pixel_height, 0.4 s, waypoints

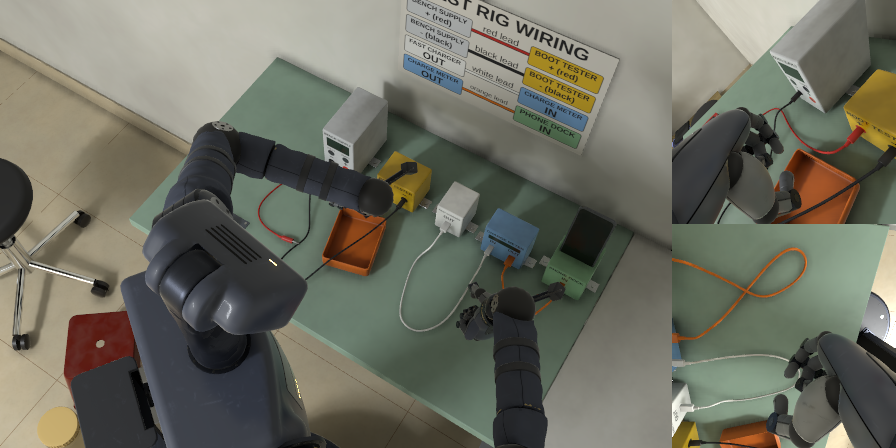R 220 1420 665, -35 51 78, 13 86 -50, 11, tips 18 29 106, 17 66 107, 6 43 74, -10 41 66, -21 39 60. L -2 1453 911, 8 99 7, 60 0 -80, 12, tips 17 -28 106, 17 -66 108, 6 -43 74, -10 -40 66, -21 -39 60. Base. Camera 1569, -3 86 51, 100 3 0

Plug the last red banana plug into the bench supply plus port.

R470299149500500500501t500499500i500500500m500500500r500500500l501500499 L316213095499550502501t500500500i501500500m500500499r500500500l499500500 B500500500
